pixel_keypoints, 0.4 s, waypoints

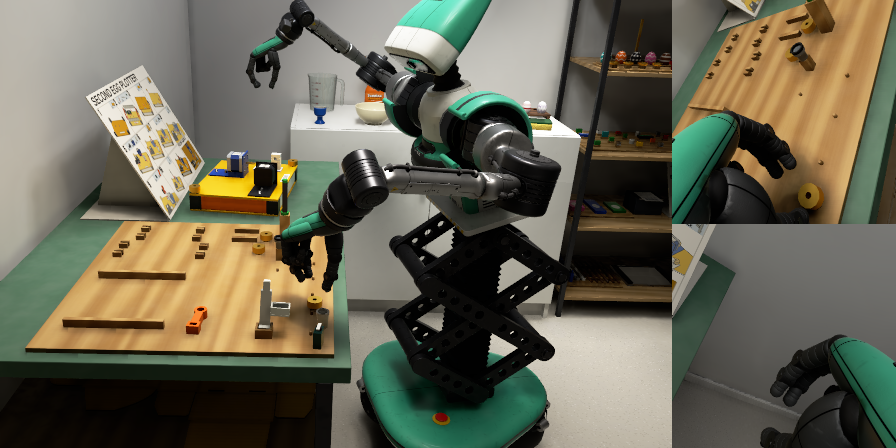R -205 -401 1814, -3 93 38, -98 -10 16, 26, tips 15 26 124, 24 68 125, 7 67 125, -10 40 66, -22 39 59. L -33 85 1014, -3 93 38, 72 28 -63, 34, tips 15 -22 125, 24 -71 125, 7 -71 125, -10 -40 66, -21 -39 60. Base. Camera 1378, 3 -92 -38

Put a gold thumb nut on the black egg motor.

R427224500t500500500r500500500l500500500 L479508516489618517467602514t500500500i500501501m500500500r499500500l500500500
